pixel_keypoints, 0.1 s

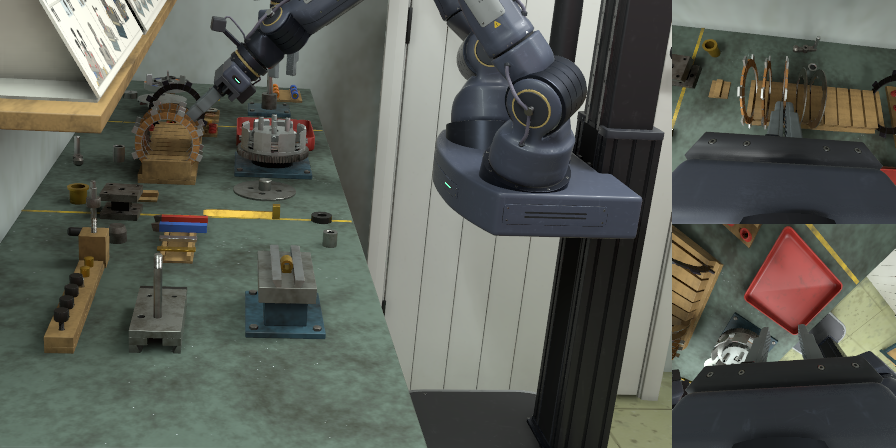R -108 -311 1943, -7 94 33, 65 -20 73, 40. L -256 -199 1725, -75 65 16, -9 -33 94, 2. Base. Camera 507, 7 -94 -33

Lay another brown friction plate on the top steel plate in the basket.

R449180500 L412244495364310494363313497 B500500500
